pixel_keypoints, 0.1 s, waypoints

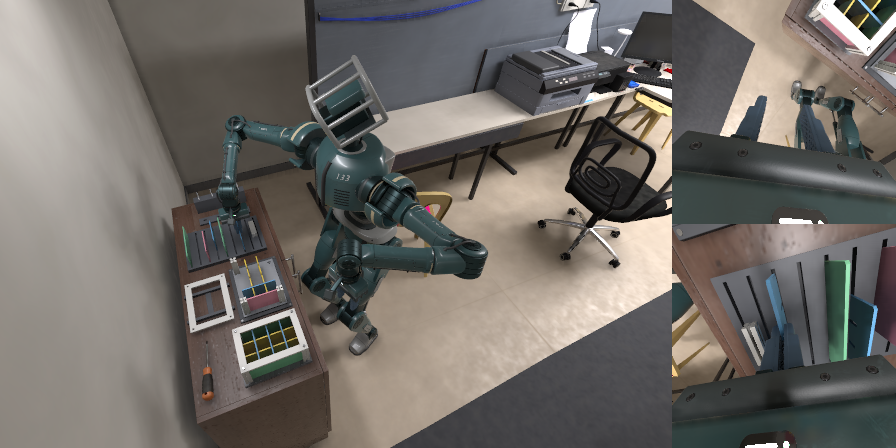R -404 24 1489, 0 70 72, -93 27 -26, 3. L 33 218 1033, 0 69 72, -67 -54 52, 44. Base. Camera 1975, -1 -69 -72

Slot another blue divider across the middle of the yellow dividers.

R395463475401495475399496477 L511575500503600500518622500 B500501500
